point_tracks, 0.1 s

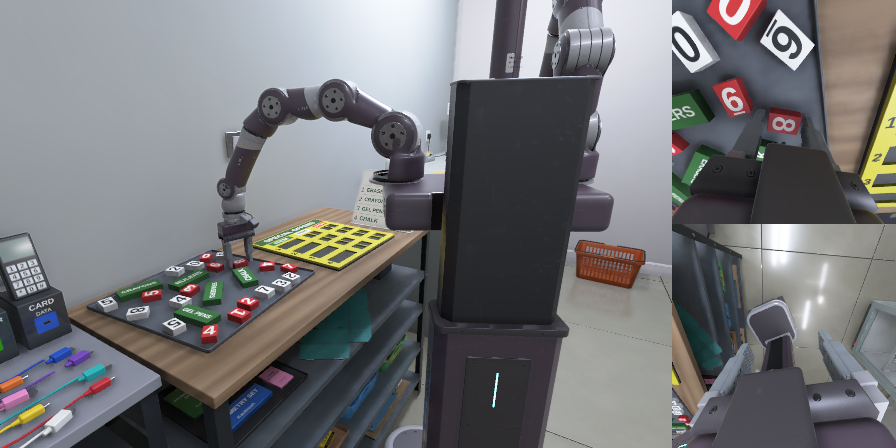R 585 -124 1099, 2 95 30, 95 7 -29, 94. L -292 109 1130, 2 96 29, 79 -20 58, 54. Base. Camera 457, -2 -96 -30
0: (539.9, 139.0, 1.064)
1: (512.9, 180.0, 1.116)
2: (555.9, 181.4, 1.082)
10: (234.5, 221.2, 1.094)
11: (249.6, 256.2, 1.151)
12: (226.8, 262.3, 1.108)
base: (0.000, 0.000, 0.000)

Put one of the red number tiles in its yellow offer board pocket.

0: (539.8, 139.0, 1.064)
1: (512.8, 180.0, 1.116)
2: (555.8, 181.4, 1.083)
10: (234.4, 221.2, 1.094)
11: (246.3, 257.0, 1.145)
12: (230.3, 261.3, 1.115)
